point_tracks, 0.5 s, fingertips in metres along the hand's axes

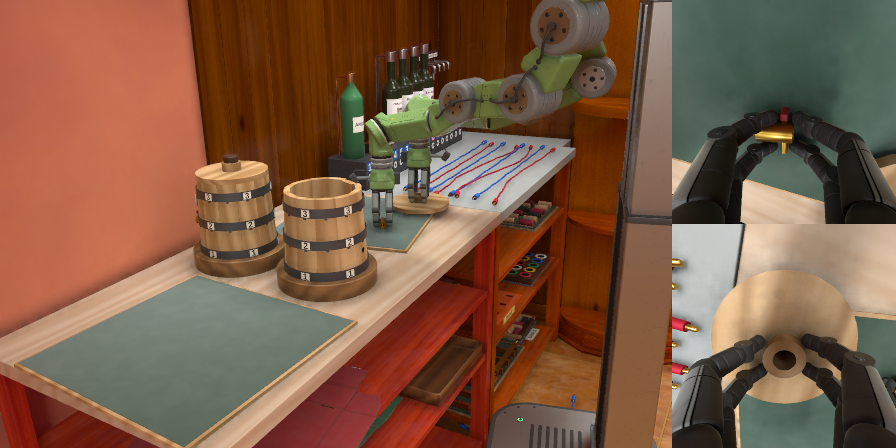R 249 -85 1962, 5 94 34, -24 34 -91, 38, tips 18 -27 146, 18 27 147, -18 27 147, -18 -28 147. L 132 -10 1832, 4 96 26, 11 -26 96, 14, tips 18 16 147, 18 -14 147, -18 -14 147, -18 14 147. Base. Camera 643, -5 -94 -34
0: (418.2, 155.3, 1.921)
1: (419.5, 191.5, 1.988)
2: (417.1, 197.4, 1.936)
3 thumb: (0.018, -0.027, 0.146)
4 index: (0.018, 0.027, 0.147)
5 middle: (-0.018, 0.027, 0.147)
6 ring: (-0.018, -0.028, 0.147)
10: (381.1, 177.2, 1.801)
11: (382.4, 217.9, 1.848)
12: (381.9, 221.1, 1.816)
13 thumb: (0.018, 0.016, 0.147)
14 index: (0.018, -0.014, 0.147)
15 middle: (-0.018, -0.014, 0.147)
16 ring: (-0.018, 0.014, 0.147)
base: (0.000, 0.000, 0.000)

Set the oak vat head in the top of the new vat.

0: (418.2, 155.3, 1.921)
1: (419.0, 192.7, 1.977)
2: (417.6, 196.1, 1.947)
3 thumb: (0.018, -0.010, 0.141)
4 index: (0.018, 0.001, 0.138)
5 middle: (-0.018, 0.003, 0.139)
6 ring: (-0.018, -0.002, 0.139)
10: (381.3, 177.9, 1.801)
11: (382.5, 219.3, 1.841)
12: (382.3, 221.1, 1.822)
13 thumb: (0.018, 0.012, 0.147)
14 index: (0.018, -0.005, 0.147)
15 middle: (-0.018, -0.007, 0.147)
16 ring: (-0.018, 0.010, 0.145)
